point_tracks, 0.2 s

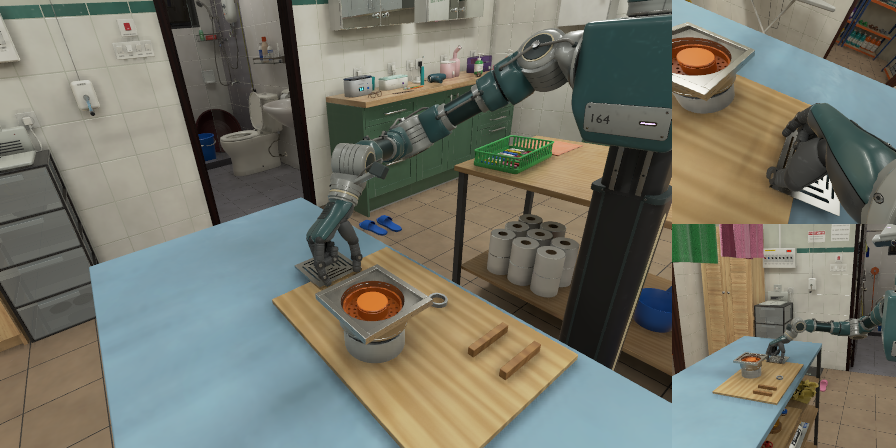R 10 93 716, 28 95 15, -83 32 -46, 34, tips 15 13 124, 15 80 125, 6 44 74, -10 40 66, -21 39 59. Base. Camera 434, -9 -89 -45
0: (322.7, 211.9, 0.697)
1: (351.7, 266.3, 0.728)
2: (328.8, 276.9, 0.703)
3: (0.015, 0.013, 0.124)
4: (0.015, 0.080, 0.125)
5: (0.006, 0.044, 0.074)
6: (-0.010, 0.040, 0.066)
7: (-0.021, 0.039, 0.059)
base: (0.000, 0.000, 0.000)

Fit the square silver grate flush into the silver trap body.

0: (321.2, 209.6, 0.699)
1: (350.1, 264.0, 0.730)
2: (327.4, 274.4, 0.705)
3: (0.014, 0.014, 0.124)
4: (0.014, 0.080, 0.125)
5: (0.006, 0.044, 0.073)
6: (-0.010, 0.040, 0.065)
7: (-0.021, 0.039, 0.060)
